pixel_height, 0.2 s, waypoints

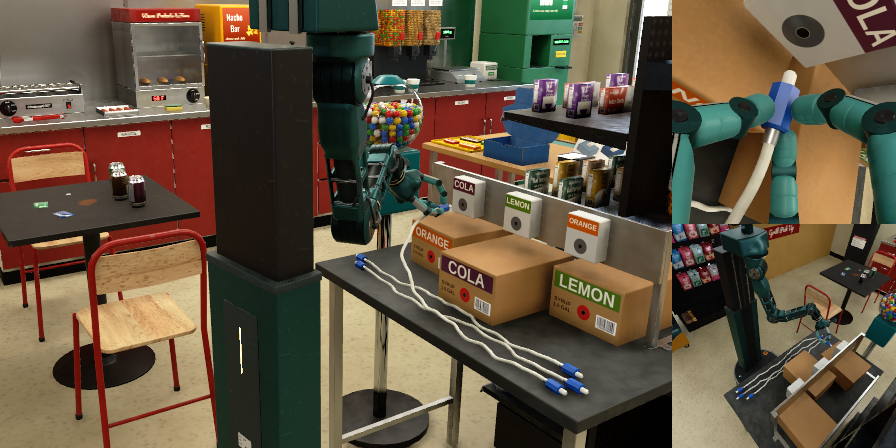R 281 531 1820, 83 54 16, 43 -42 -80, 16, tips 0 -16 149, 13 7 148, -16 9 150. Base. Camera 739, 0 31 95, 100 0 0

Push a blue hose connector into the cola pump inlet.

R444204210500502500501t500529480i501500501m536480468 B500500500
